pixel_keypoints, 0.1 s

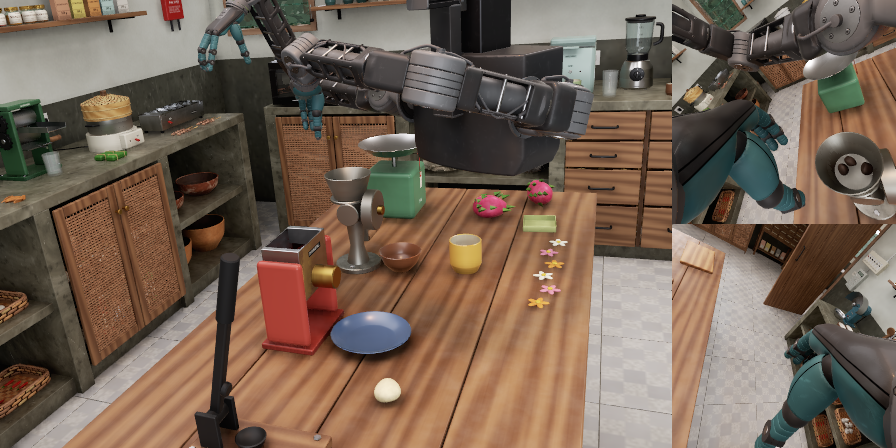R -278 -416 1638, 9 93 35, -77 29 -56, 96, tips 15 -12 123, 21 106 124, 4 106 125, -13 107 122. L -45 -230 1534, 9 91 42, 7 41 -91, 62, tips 15 -8 124, 21 -85 126, 4 -86 125, -13 -86 122. Base. Camera 1548, -9 -93 -35

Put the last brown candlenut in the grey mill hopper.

done
